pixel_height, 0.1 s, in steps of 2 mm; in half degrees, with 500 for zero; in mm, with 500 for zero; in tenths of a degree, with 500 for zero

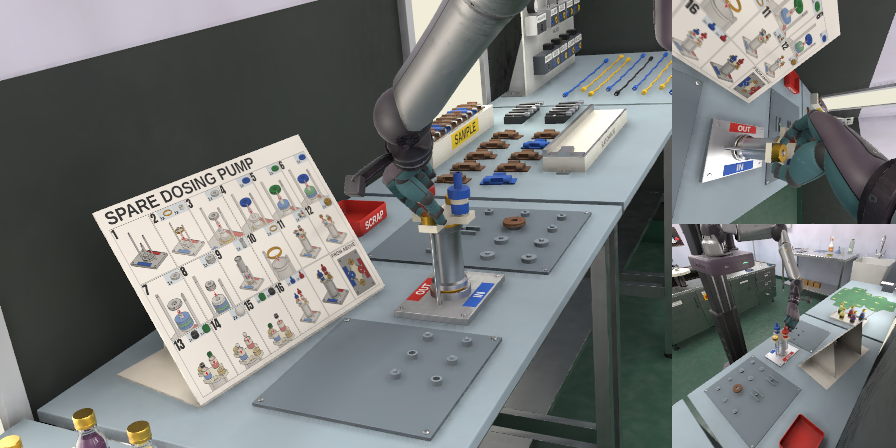R 86 407 1176, 45 87 23, -45 0 89, 17, tips 13 23 124, 16 67 125, 7 43 64, -9 41 57, -22 41 51. Base. Camera 1369, -4 32 95, 99 13 0

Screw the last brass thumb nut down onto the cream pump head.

R430214481500432500501t500499500i500500500m500500500r500501500l501500501 B500500500
